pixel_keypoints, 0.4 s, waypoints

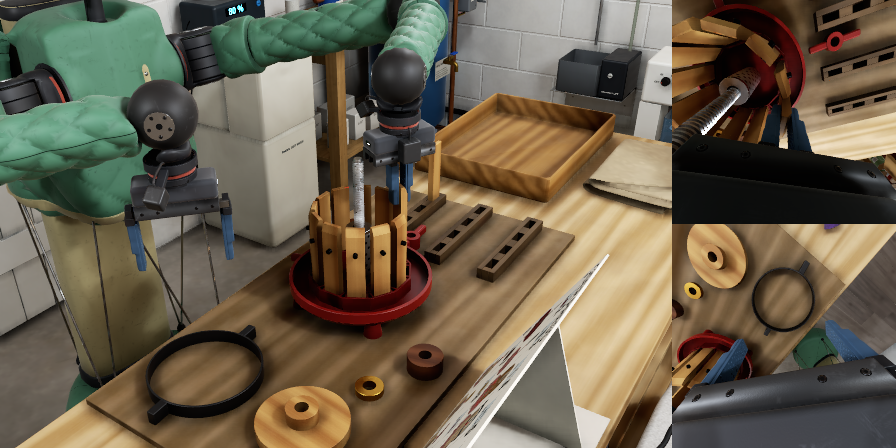R -211 43 1027, 4 87 49, -98 13 -15, 110. L 108 -49 1244, 5 87 49, 91 -24 34, 11. Camera 1629, -3 -87 -49

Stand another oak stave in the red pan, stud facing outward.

R337430500 L562366504567461502557465505
